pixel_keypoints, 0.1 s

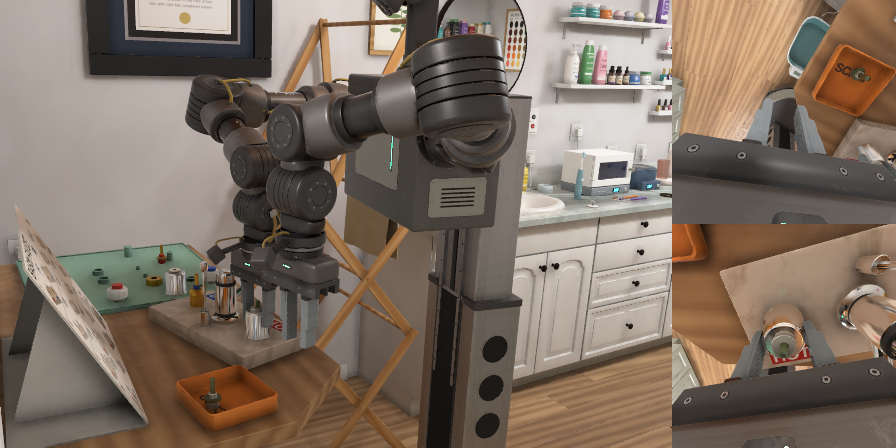R -147 173 1261, -3 97 25, -71 -20 68, 47. L -53 157 951, -3 97 24, -71 -19 68, 28. Base. Camera 550, 3 -97 -24

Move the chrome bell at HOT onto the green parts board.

R422541499431638502413626496 L464543500451655500473671500 B500500500
